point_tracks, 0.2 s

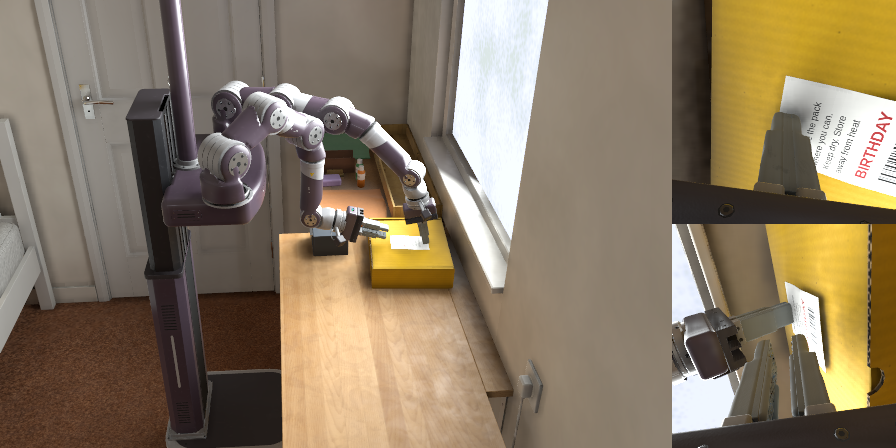R 141 22 2092, 97 22 13, -26 83 49, 15. L 271 43 2115, 23 84 50, -97 19 13, 0. Base. Camera 1209, 0 -86 -51
0: (343.5, 221.4, 2.077)
1: (383.9, 225.4, 2.084)
2: (380.5, 235.2, 2.101)
10: (417.6, 203.6, 2.055)
11: (421.1, 238.0, 2.116)
12: (427.6, 236.7, 2.114)
base: (0.000, 0.000, 0.000)

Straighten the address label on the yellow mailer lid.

0: (342.5, 220.3, 2.065)
1: (383.7, 223.0, 2.068)
2: (379.1, 236.2, 2.091)
10: (417.6, 204.4, 2.057)
11: (420.7, 238.8, 2.118)
12: (427.9, 237.4, 2.115)
